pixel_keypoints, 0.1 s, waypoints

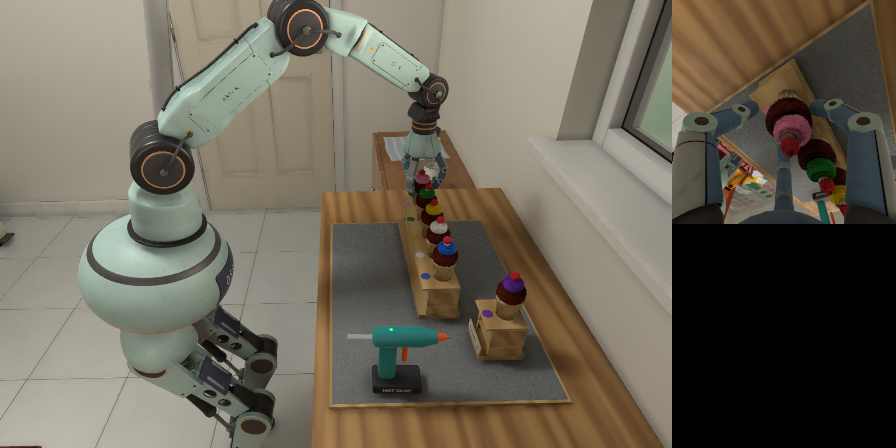R 218 -105 1184, 2 83 55, 47 48 -74, 66, tips 0 -41 146, 36 20 146, -35 20 147. Base. Camera 1487, -3 -83 -56

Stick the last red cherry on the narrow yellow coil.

R587376500574430497592449502t500499500i498500500m500499499 B500500500
